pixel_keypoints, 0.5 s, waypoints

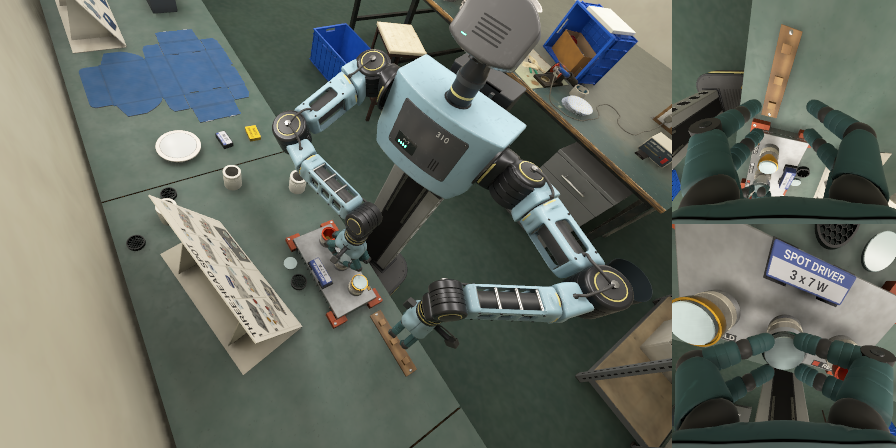R 24 101 976, -20 51 84, -77 -61 19, 16, tips 19 -16 110, 19 16 109, -19 18 110, -19 -18 109. L 174 262 825, -20 51 84, -68 54 -49, 46, tips 19 31 131, 19 -31 131, -19 -32 131, -19 31 131. Base. Camera 944, 19 -51 -84

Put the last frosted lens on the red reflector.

R517521501514558499500541503t500491500i500509500m500506500r500494500 L588634500559669498576639502t501500500i500500500m500500500r500500500 B500500500
